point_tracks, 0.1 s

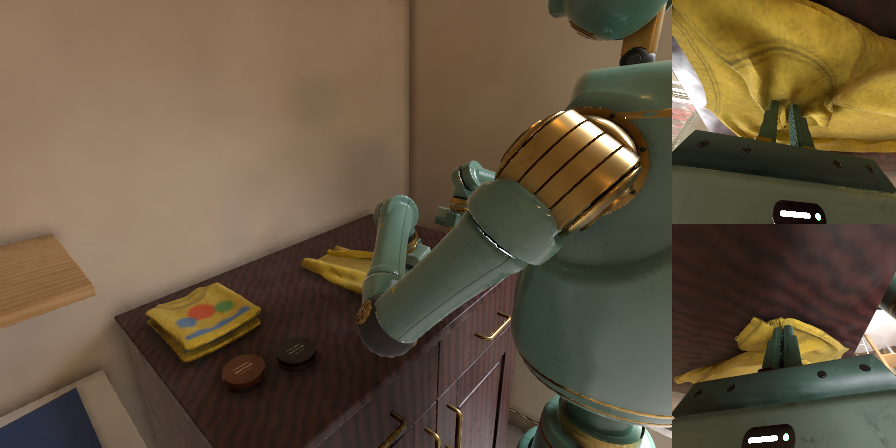R 304 83 1024, -21 97 13, 68 23 -70, 3. L 185 142 924, 28 77 57, -70 -23 67, 16. Base. Camera 487, -6 -94 -35
0: (459.9, 210.3, 1.009)
1: (445.1, 252.9, 1.032)
2: (452.6, 255.4, 1.017)
10: (402.5, 245.2, 0.856)
11: (405.6, 279.6, 0.937)
12: (418.1, 284.7, 0.912)
base: (0.000, 0.000, 0.000)

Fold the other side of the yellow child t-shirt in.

0: (464.0, 209.1, 1.008)
1: (449.4, 251.9, 1.031)
2: (456.4, 254.2, 1.016)
10: (402.6, 245.2, 0.856)
11: (405.6, 279.6, 0.937)
12: (418.2, 284.7, 0.912)
